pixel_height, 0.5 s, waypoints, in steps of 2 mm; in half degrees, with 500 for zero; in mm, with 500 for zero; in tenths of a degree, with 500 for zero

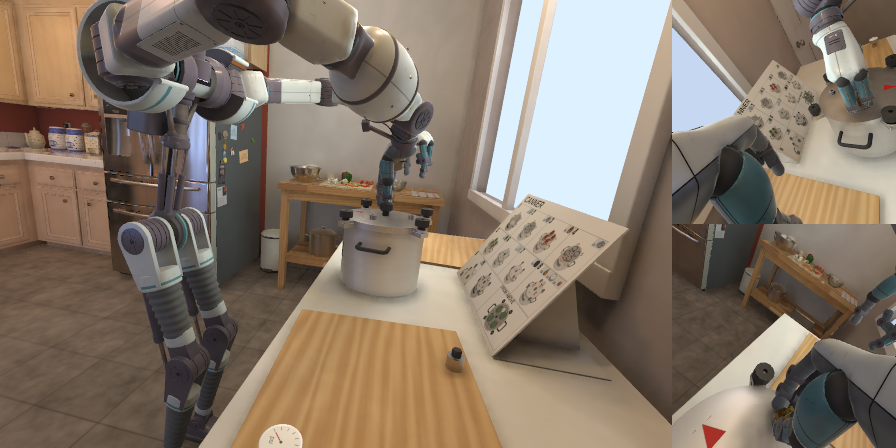R 149 140 894, -2 100 -6, 9 6 99, 6, tips 20 44 153, 34 72 154, 9 71 154. L 275 64 1115, -1 100 0, -45 0 89, 37, tips 21 -19 154, 21 -97 155, 9 -55 93. Base. Camera 1213, 2 24 97, 100 -8 0

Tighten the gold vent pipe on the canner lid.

R383200536499566499494t503517494i498493497m499493497 L414170575500500500499t500500500i500500500m500500500 B500500500
